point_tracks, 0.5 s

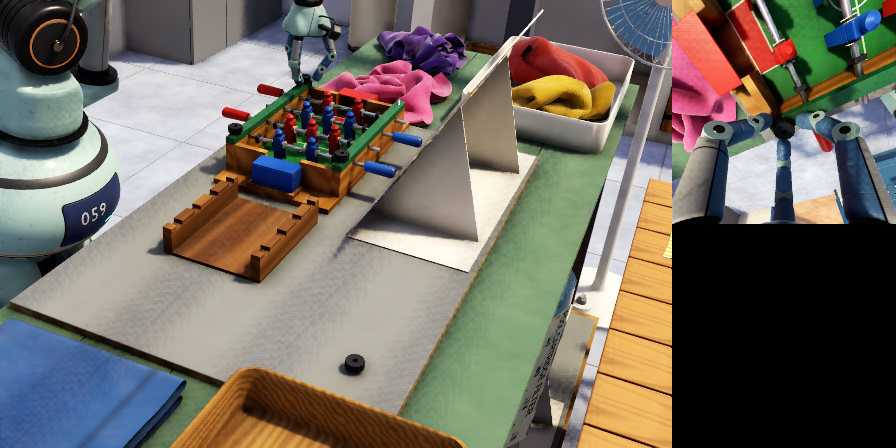R -65 -307 1695, -6 85 52, -99 2 -16, 32, tips 0 -24 146, 21 12 147, -20 11 147. Base. Camera 726, 6 -85 -52
0: (306.2, 16.1, 1.633)
1: (316.0, 73.5, 1.699)
2: (291.0, 73.4, 1.691)
3: (0.000, -0.024, 0.146)
4: (0.021, 0.012, 0.147)
5: (-0.020, 0.011, 0.147)
base: (0.000, 0.000, 0.000)

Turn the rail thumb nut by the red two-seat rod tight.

0: (305.7, 16.1, 1.633)
1: (313.8, 73.3, 1.699)
2: (293.4, 73.7, 1.691)
3: (0.000, -0.020, 0.146)
4: (0.016, 0.009, 0.147)
5: (-0.015, 0.009, 0.147)
